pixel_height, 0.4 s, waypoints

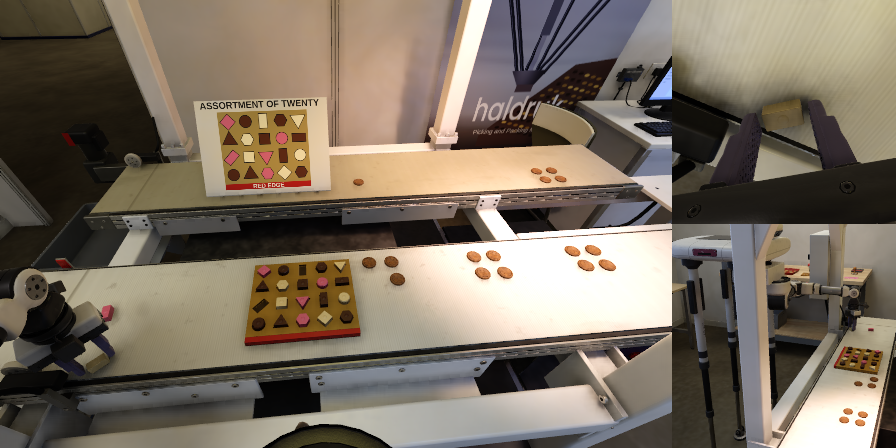R -474 590 254, 1 100 -1, 70 0 71, 41. Base. Head -4 42. Camera 615, 0 67 74, 100 0 0

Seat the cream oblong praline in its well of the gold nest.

R094359021500500500488 B500500500 E500501
